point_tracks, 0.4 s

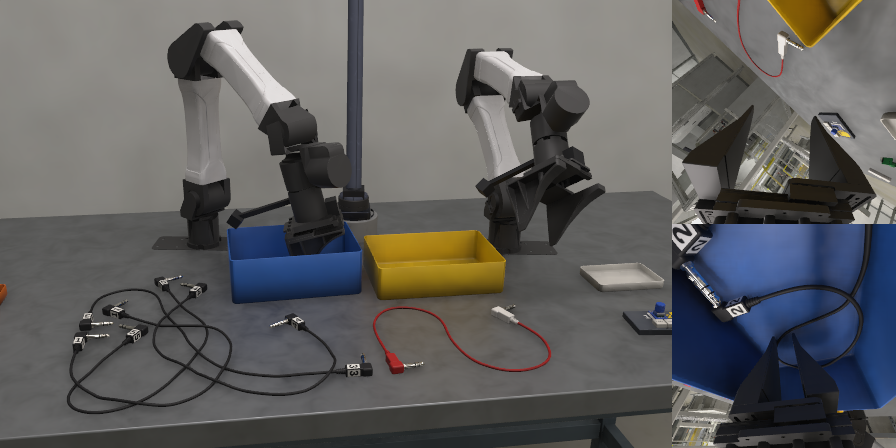R -62 82 1188, 25 93 28, -1 -29 96, 22. L 325 12 1096, -4 88 -47, 79 31 52, 75. Camera 1369, 0 -94 -35
0: (280.9, 205.6, 1.154)
1: (299.0, 274.1, 1.168)
2: (299.9, 265.6, 1.208)
10: (529.3, 167.7, 1.153)
11: (554.9, 239.4, 1.121)
12: (517.3, 221.4, 1.071)

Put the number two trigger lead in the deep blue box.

0: (280.8, 190.2, 1.147)
1: (298.4, 259.6, 1.160)
2: (299.5, 250.9, 1.203)
10: (529.3, 167.7, 1.153)
11: (554.8, 239.5, 1.121)
12: (517.2, 221.5, 1.072)
